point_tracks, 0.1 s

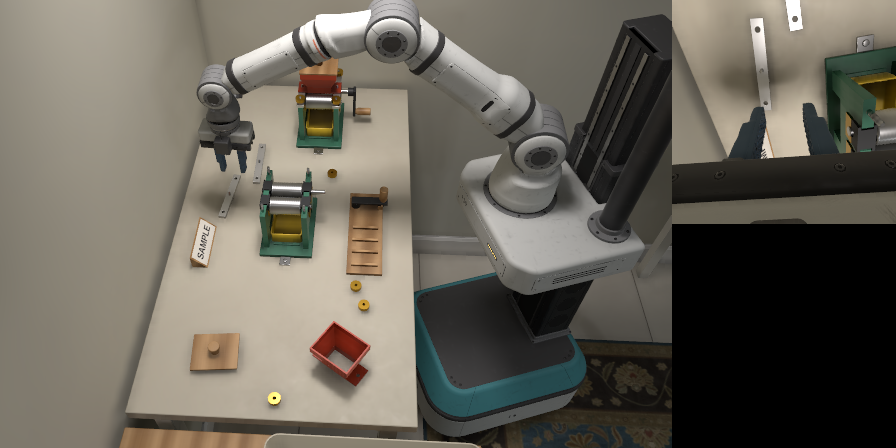R -235 -133 1416, 2 64 77, 99 9 -10, 36. Base. Camera 1142, -1 -63 -77
0: (224.0, 125.1, 1.324)
1: (220.4, 163.9, 1.419)
2: (244.2, 165.8, 1.413)
base: (0.000, 0.000, 0.000)

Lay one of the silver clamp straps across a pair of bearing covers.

0: (217.9, 135.5, 1.371)
1: (214.5, 171.8, 1.467)
2: (237.3, 174.5, 1.461)
